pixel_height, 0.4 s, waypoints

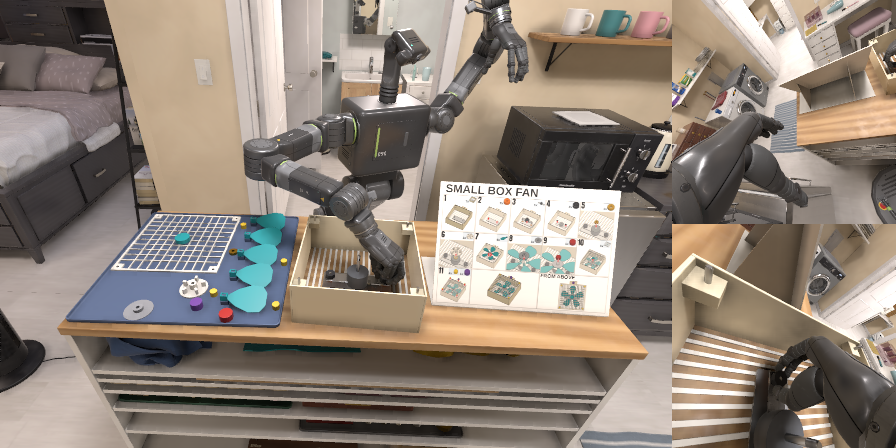R 141 604 690, -1 100 0, 89 0 -45, 18, tips 14 30 124, 24 64 126, 7 62 125, -10 42 58, -22 41 52. L 500 198 1159, 0 100 0, -40 0 92, 96, tips 15 12 123, 21 -106 124, 4 -106 125, -13 -107 122, -28 -104 102. Base. Camera 640, 2 55 84, 100 -3 0

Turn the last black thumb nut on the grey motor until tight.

R384275036500580500486t504507499i499495498m500496499r500500500l500500500 L498073442500500500500 B500500500
